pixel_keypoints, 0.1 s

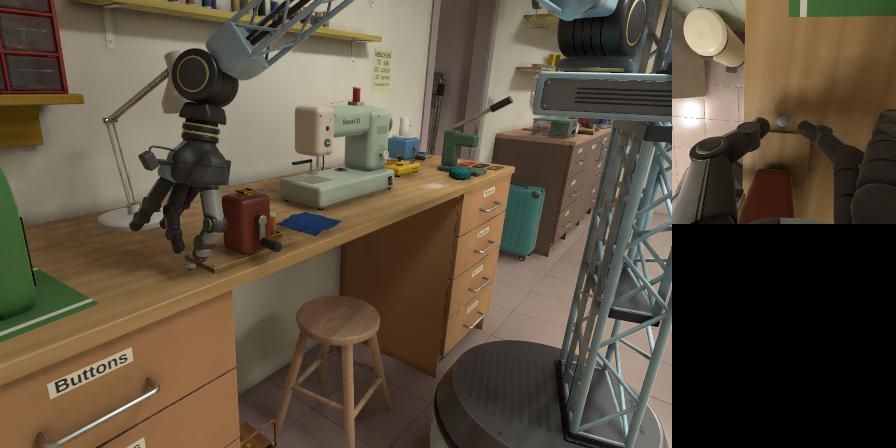R -253 35 746, -15 98 14, -79 -20 58, 38, tips 0 -32 176, 30 122 159, 0 29 178, -30 124 157. Camera 327, 3 -95 -32

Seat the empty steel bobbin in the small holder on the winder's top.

R362432503365540500343528504t500499500i500503497m500500500r500500501
